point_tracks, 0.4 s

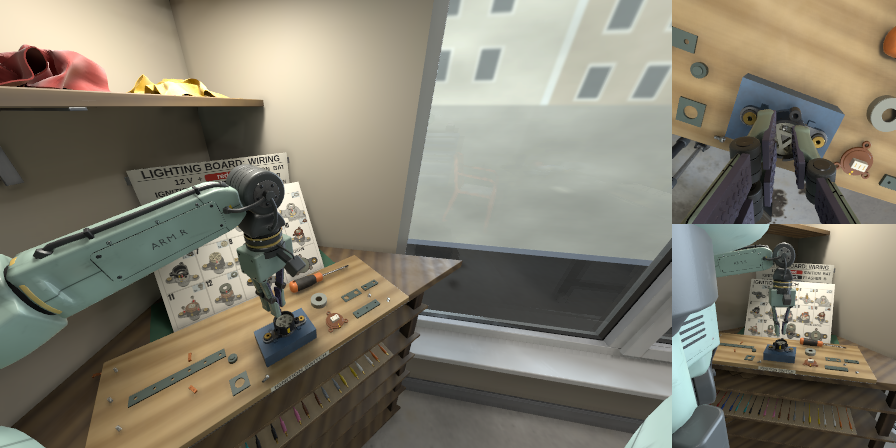R -126 162 466, 0 89 47, 57 -38 73, 12. Base. Camera 484, 0 -88 -47
0: (266.1, 253.6, 0.410)
1: (268.4, 306.1, 0.454)
2: (280.3, 296.3, 0.477)
base: (0.000, 0.000, 0.000)

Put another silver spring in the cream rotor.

0: (227.8, 265.3, 0.372)
1: (232.1, 319.1, 0.420)
2: (251.4, 311.7, 0.435)
